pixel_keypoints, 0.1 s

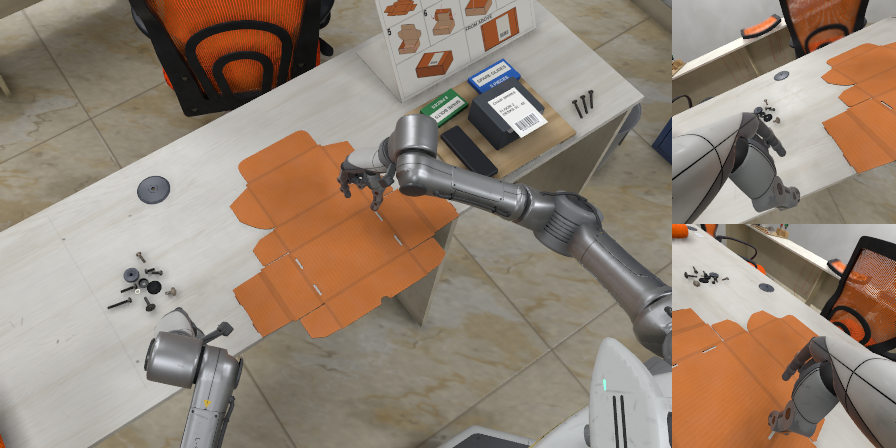R 51 -52 1423, 1 68 73, -80 -44 42, 31, tips 13 18 134, 16 83 136, 7 47 80, -11 44 71. L -249 221 1278, 26 45 86, 61 61 -51, 31, tips 13 -18 134, 16 -83 135, 7 -47 81, -11 -44 72. Base. Camera 1302, -1 -47 -88

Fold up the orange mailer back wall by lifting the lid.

R525392494534468492511448495t499493500i500507500m500500500r501500500 L337644500t500500500i500500500m500500500r501501500 B500500500
